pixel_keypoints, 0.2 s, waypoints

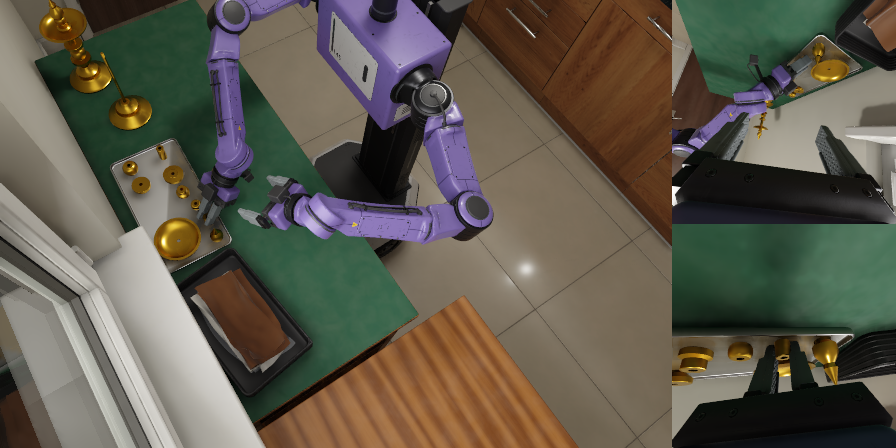R -350 -18 1421, -46 75 47, 77 60 -22, 20. L -174 -60 1195, -70 -21 68, -57 74 -37, 93. Base. Camera 1335, 7 -41 -91

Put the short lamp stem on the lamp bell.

R386435498366483498375493499 L457474500 B500500500
